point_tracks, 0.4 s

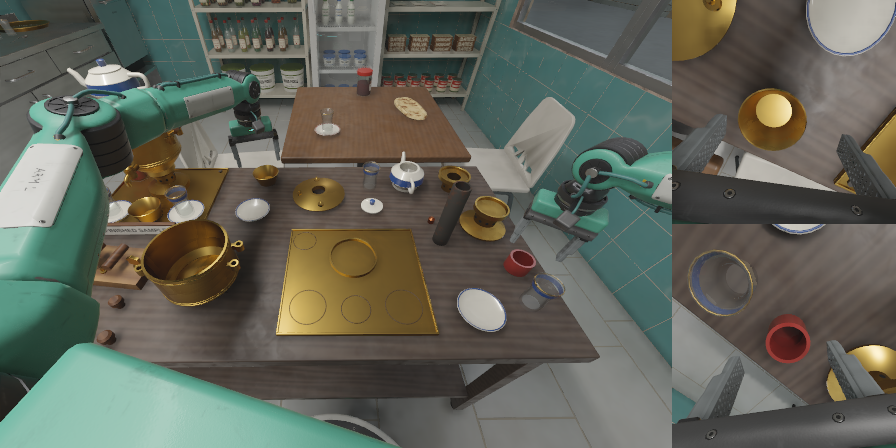R 438 47 583, 0 69 73, -82 -42 40, 80. L -238 -199 825, 0 69 72, -94 24 -23, 106. Base. Head 15 46. Camera 1273, 0 -69 -72
0: (572.1, 203.6, 0.496)
1: (563.3, 255.2, 0.563)
2: (511.9, 234.6, 0.603)
10: (248.7, 120.3, 0.739)
11: (236.6, 162.0, 0.811)
12: (278.1, 154.5, 0.840)
base: (0.000, 0.000, 0.000)
head: (0.266, 0.800)

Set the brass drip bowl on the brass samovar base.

0: (572.0, 203.6, 0.496)
1: (563.2, 255.2, 0.563)
2: (511.9, 234.6, 0.603)
10: (251.1, 124.3, 0.753)
11: (239.0, 164.8, 0.825)
12: (279.7, 157.4, 0.854)
